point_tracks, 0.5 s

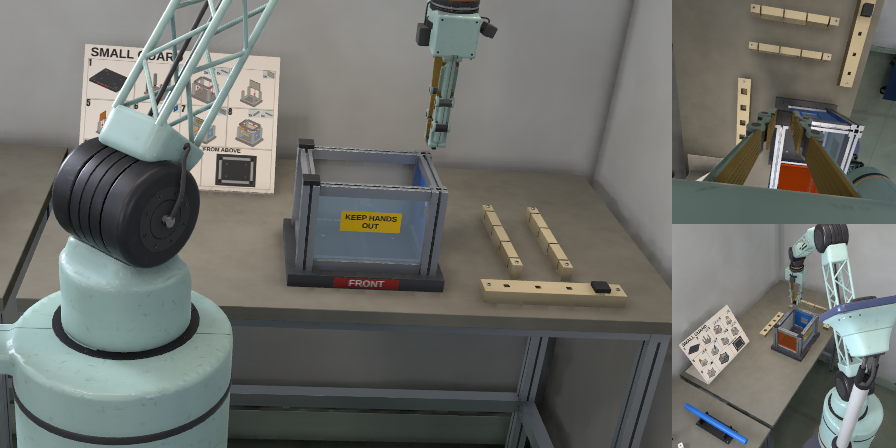R 194 -179 1879, -9 89 44, 8 44 -89, 29. Base. Camera 888, 9 -89 -44
0: (444.0, 70.4, 1.827)
1: (433.3, 125.9, 1.901)
2: (437.6, 134.9, 1.857)
base: (0.000, 0.000, 0.000)

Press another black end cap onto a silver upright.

0: (433.1, 77.3, 1.832)
1: (423.8, 135.1, 1.893)
2: (425.6, 138.9, 1.875)
